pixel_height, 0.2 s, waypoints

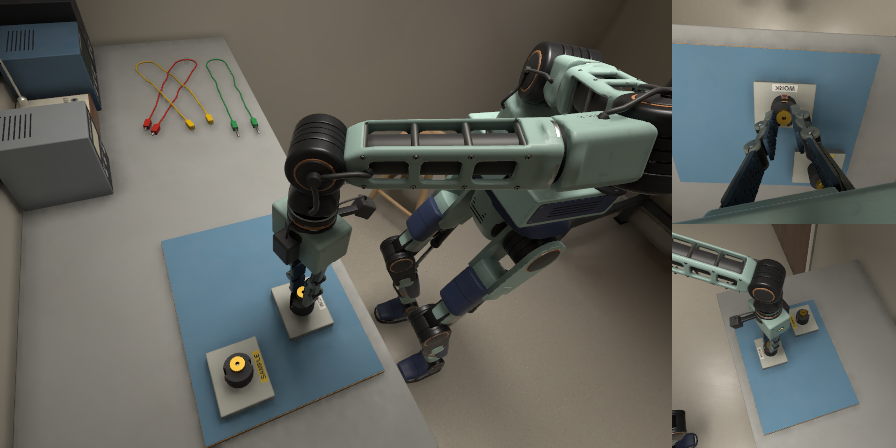R 15 559 329, 0 100 0, 67 0 -74, 21. Camera 645, 9 76 64, 99 -12 0

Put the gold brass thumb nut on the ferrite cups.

R302287085501501499510
